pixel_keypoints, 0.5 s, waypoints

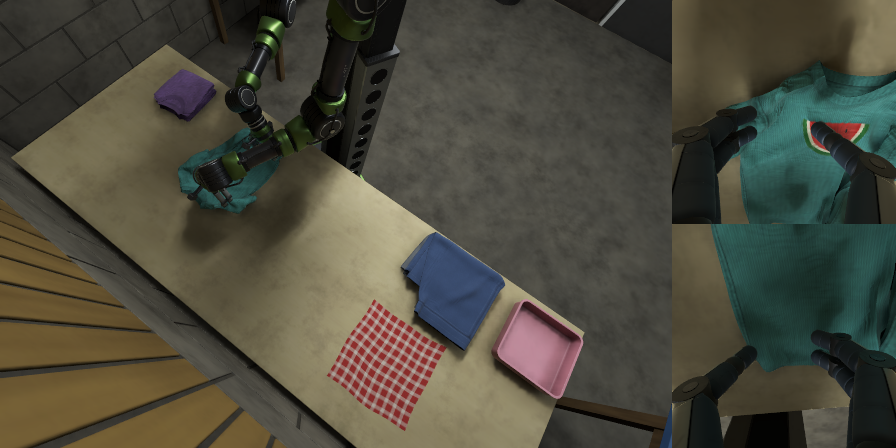R -260 -268 1211, -9 35 93, -79 -60 15, 56, tips 0 -37 145, 12 36 147, -12 36 147. L -411 -100 1129, -8 35 93, -79 -60 15, 56, tips 0 37 145, 12 -36 147, -12 -36 146. Base. Camera 1113, 8 -35 -93

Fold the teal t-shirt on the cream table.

R427370529439408526422389527t500500500i500500500m500500500 L378438536377451533395472532t500500500i500500500m500500500 B500500500
